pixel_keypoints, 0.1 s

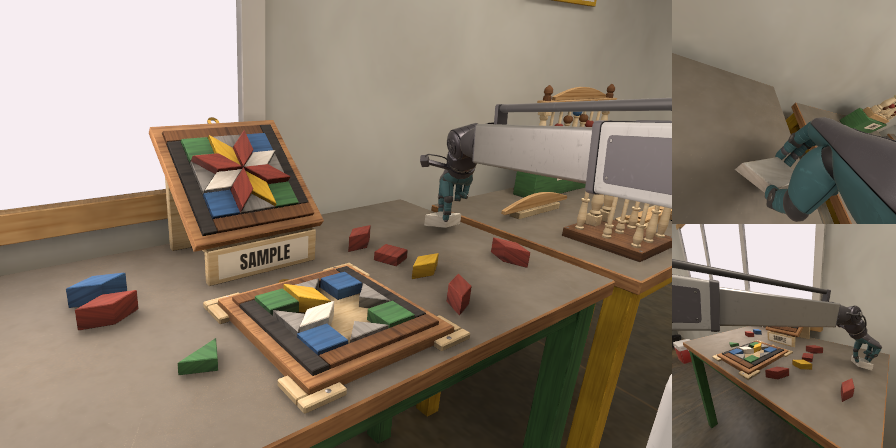R 274 -30 1270, -4 94 34, 12 -33 94, 33, tips 15 19 122, 23 68 123, 6 67 123, -8 29 70, -16 30 60. Base. Camera 1281, 5 -94 -34

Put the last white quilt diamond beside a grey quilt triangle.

R610406479605481485603473475t501515496i499492498m500491497r500499496l500500498 B500500500
